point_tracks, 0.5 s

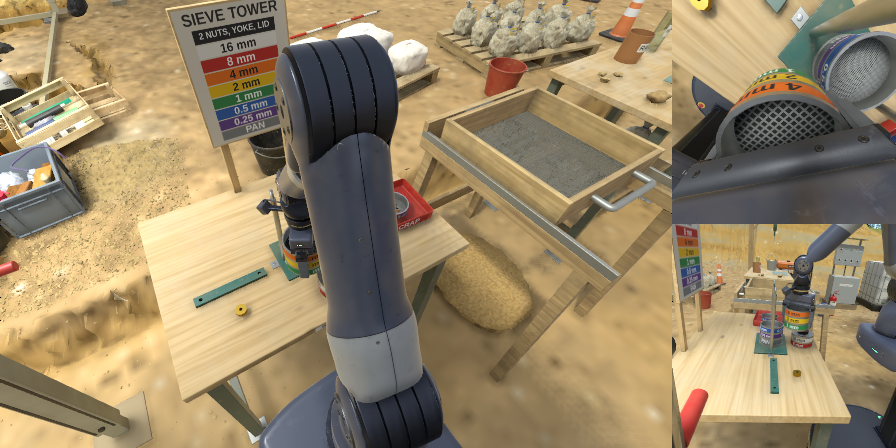R -72 71 795, 0 66 75, -1 -75 66, 102. Base. Camera 779, 0 -66 -76
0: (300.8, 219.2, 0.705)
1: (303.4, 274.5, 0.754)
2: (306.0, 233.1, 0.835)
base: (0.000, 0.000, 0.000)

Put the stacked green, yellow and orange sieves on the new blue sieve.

0: (304.5, 186.0, 0.772)
1: (306.9, 237.1, 0.825)
2: (308.9, 204.8, 0.899)
